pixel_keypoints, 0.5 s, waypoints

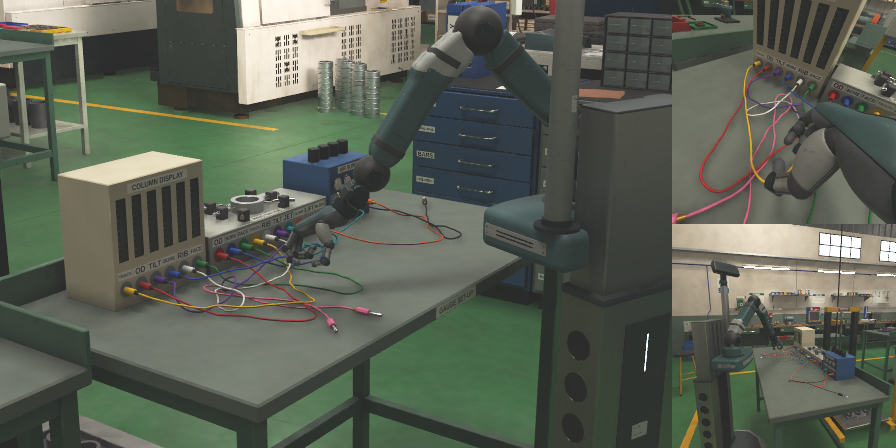R -62 91 2148, -13 97 -19, -89 -3 46, 14, tips 18 26 107, 17 68 108, 6 43 74. Base. Camera 767, 0 -96 -28

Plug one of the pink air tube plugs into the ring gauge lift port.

R495519442498610446484610440t500501500i500500500m500500500 B500500500
